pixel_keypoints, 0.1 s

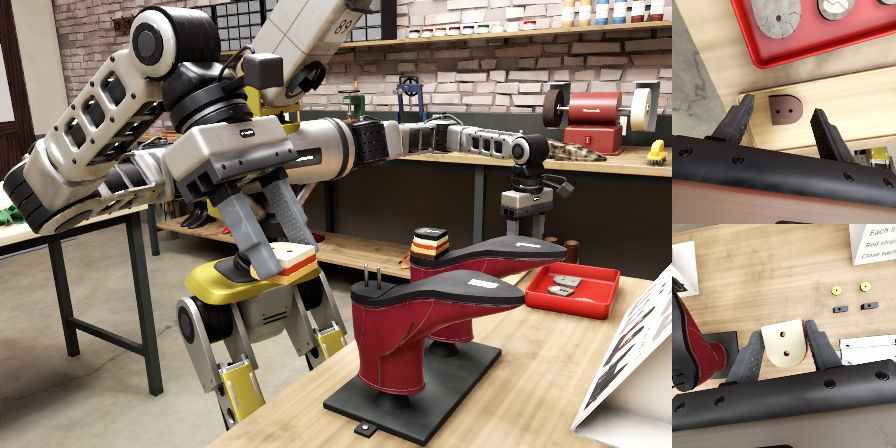R -44 26 491, 47 88 -2, -50 25 -83, 48. L 419 44 1245, 4 96 26, -86 17 -48, 66. Base. Camera 462, -4 -96 -26

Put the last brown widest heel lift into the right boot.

R386362500466529490430557511 L679455513666539507686526519
